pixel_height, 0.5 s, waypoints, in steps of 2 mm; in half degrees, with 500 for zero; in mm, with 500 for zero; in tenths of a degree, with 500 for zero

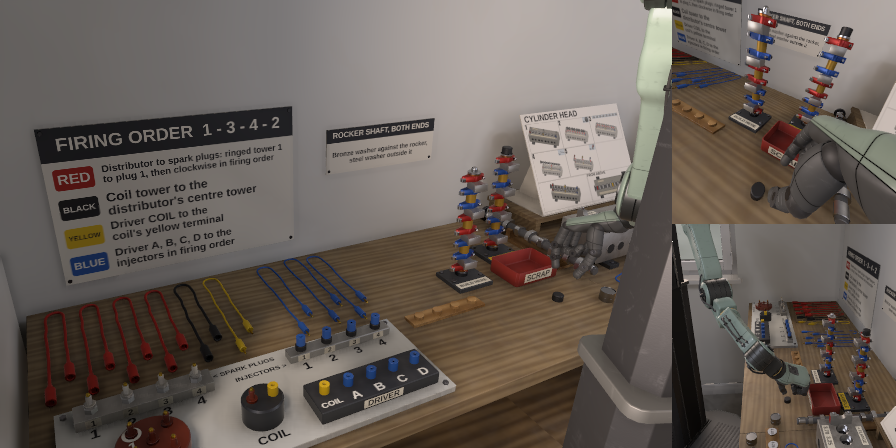R 564 625 1157, -29 94 -19, -56 0 83, 22, tips 19 28 149, 20 85 151, 8 52 90, -13 48 80. Base. Camera 1501, 1 41 91, 100 -2 0

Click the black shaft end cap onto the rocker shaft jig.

R571271432500499499499t500500500i499500500m500501500r500500500 B500500500
